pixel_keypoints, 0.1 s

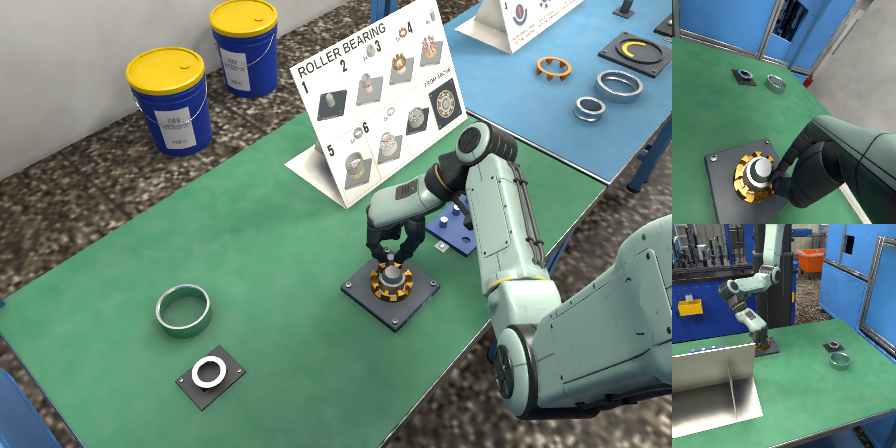R 98 55 958, 0 71 70, -99 -10 10, 1, tips 19 42 148, 21 71 150, 8 54 75, -13 52 68. Camera 818, 1 -66 -76

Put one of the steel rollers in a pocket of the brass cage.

R559474504558548504549547503t501509497i501491497m500499501r500500500
